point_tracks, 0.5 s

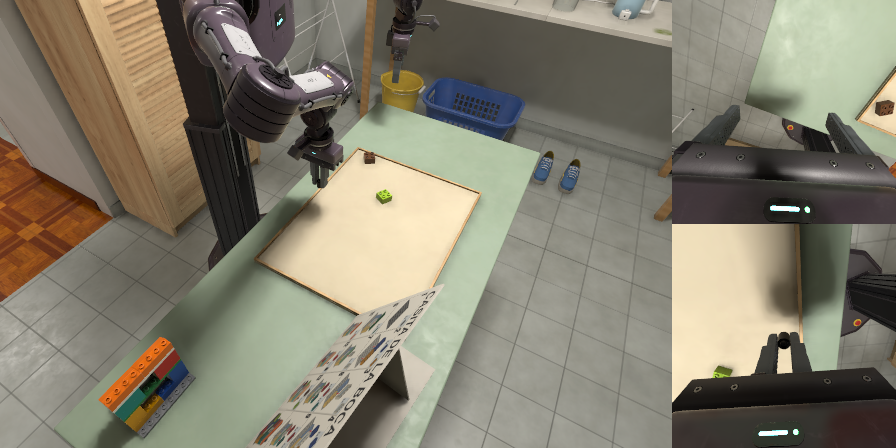R -42 -112 1059, -1 67 74, -85 -39 34, 15. L 196 -487 1287, -2 68 74, -22 72 -66, 110. Base. Camera 795, 1 -68 -74
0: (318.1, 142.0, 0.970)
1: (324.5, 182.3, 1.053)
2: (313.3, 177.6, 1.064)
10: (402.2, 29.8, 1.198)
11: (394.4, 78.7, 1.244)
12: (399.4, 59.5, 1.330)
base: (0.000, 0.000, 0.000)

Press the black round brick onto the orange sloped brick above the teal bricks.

0: (285.4, 166.2, 0.870)
1: (292.7, 207.6, 0.955)
2: (285.7, 204.4, 0.961)
10: (402.1, 29.7, 1.198)
11: (394.3, 78.6, 1.244)
12: (399.4, 59.5, 1.330)
